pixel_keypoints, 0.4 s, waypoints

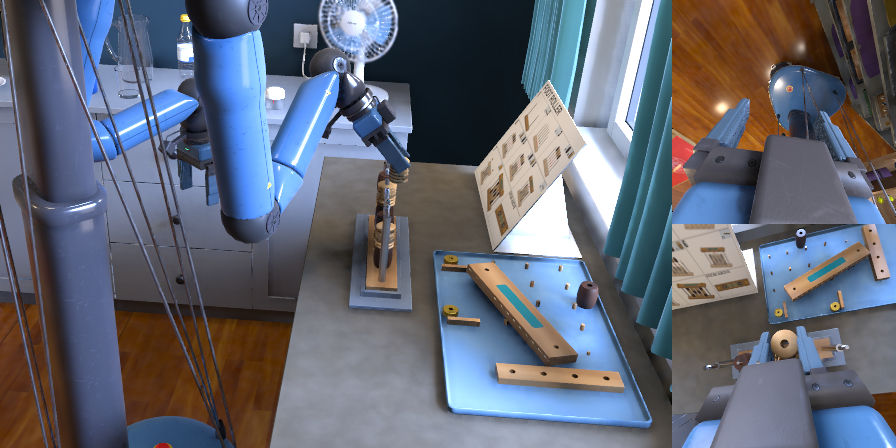R 124 -123 1496, 61 72 34, -6 47 -88, 36. L -307 -74 1745, -4 88 47, 68 37 -64, 94. Base. Camera 832, 4 -88 -47

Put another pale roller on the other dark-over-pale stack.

R516332506554400496553406517 L361375500 B500500500
